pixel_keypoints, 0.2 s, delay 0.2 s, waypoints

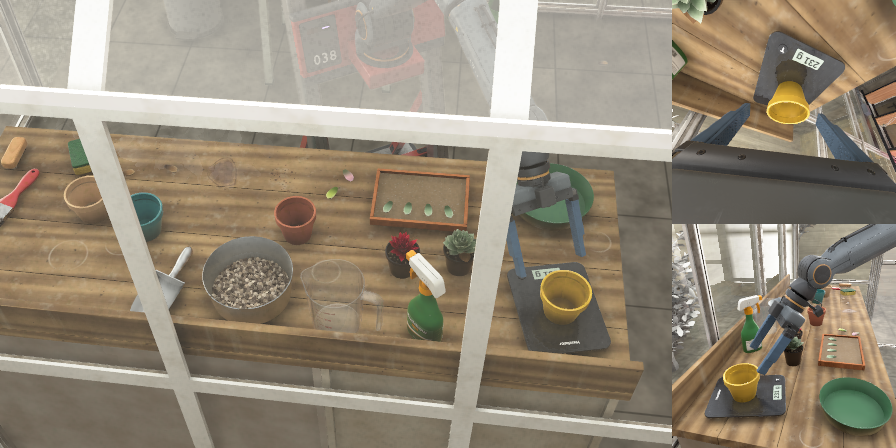R 430 72 1727, 25 94 25, 93 -30 20, 124. Camera 1522, -4 -64 -77

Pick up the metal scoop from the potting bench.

R655417513630515515696491510
